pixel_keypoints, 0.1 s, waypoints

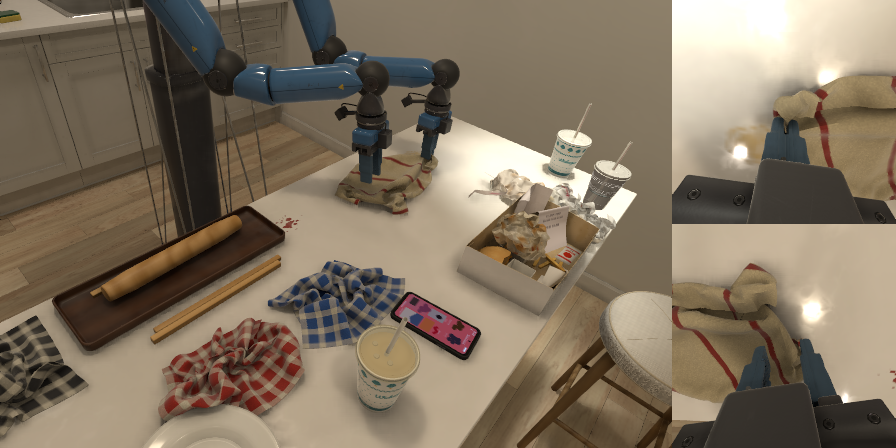R 83 -121 1043, 4 82 57, -51 50 -69, 34. L 260 -201 1235, -7 79 60, -68 41 -61, 3. Base. Camera 1560, 9 -77 -63

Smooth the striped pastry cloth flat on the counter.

R550370508554430509543448504 L598334500588394502591393498 B500499500
